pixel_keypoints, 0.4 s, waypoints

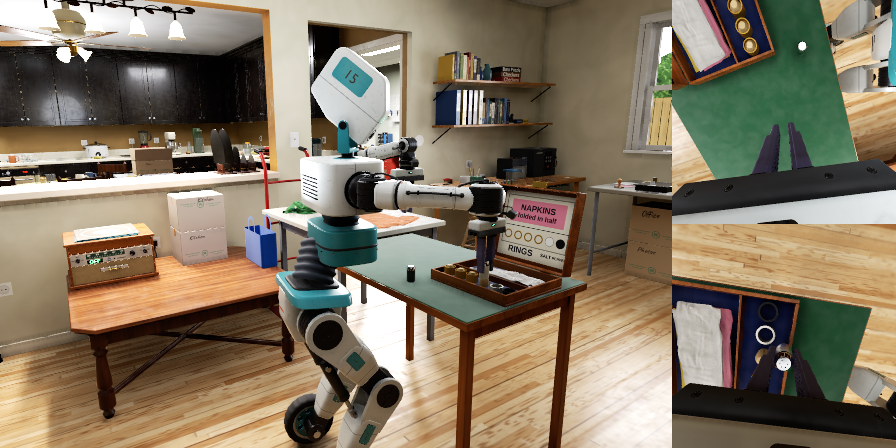R 498 147 1511, 2 98 21, -85 12 -51, 31. L 289 -59 1841, 2 98 21, -94 10 -33, 16. Base. Camera 578, -2 -98 -21

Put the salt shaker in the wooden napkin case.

R660515503662565502654568505 L570433500565477500573476500 B500500500
